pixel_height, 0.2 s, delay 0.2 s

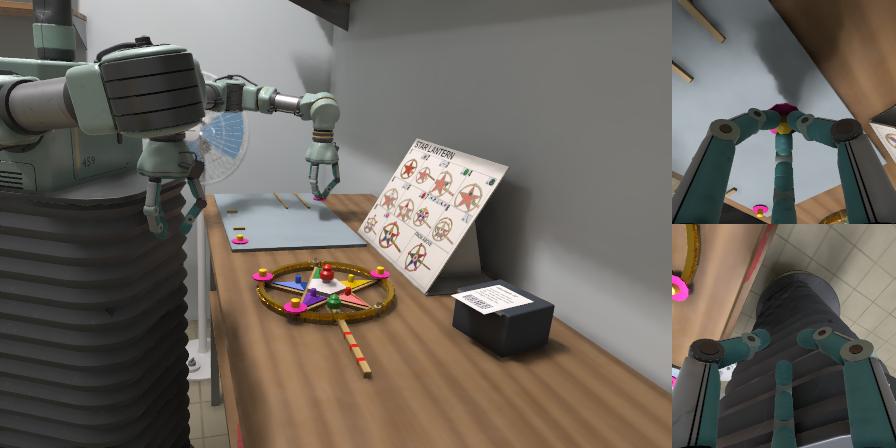R -271 269 846, 0 100 0, -96 0 -28, 31, tips 0 -24 147, 20 12 146, -21 12 146. L -25 333 1453, 1 100 0, 99 -1 10, 10, tips 0 12 146, 11 -6 146, -12 -7 146. Base. Camera 418, 2 28 96, 100 -6 0

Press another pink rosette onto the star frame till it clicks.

R169226149500500500500i500500500m500500500 L319198093500500501490t500489494i487508492m515508491 B500500500
